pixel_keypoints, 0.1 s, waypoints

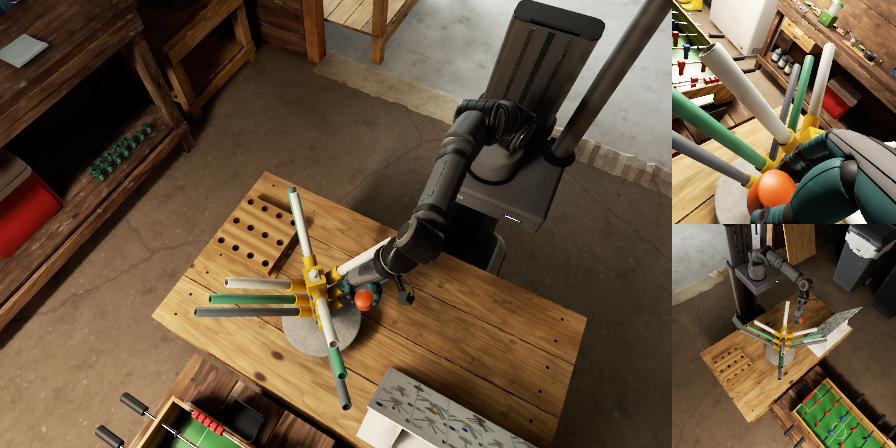R 58 153 876, 12 68 72, -95 -13 28, 31, tips 14 17 106, 18 61 107, 3 61 108. Base. Camera 1918, -3 -50 -87

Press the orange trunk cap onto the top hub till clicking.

R507538492520596497503593490t500523495i499489498m501489497 B500500500
